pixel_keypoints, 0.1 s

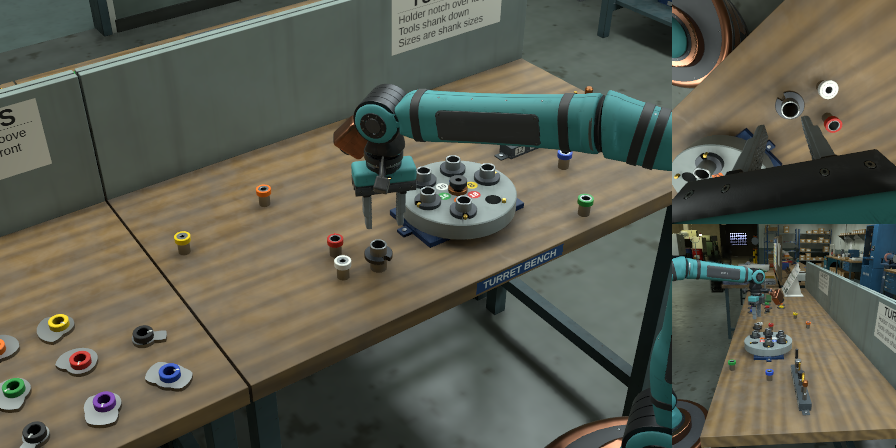R 90 -9 1703, 4 81 59, -99 12 -10, 48. Base. Camera 1102, -3 -81 -59

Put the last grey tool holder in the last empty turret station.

R540430506558508505523514505 B500500500
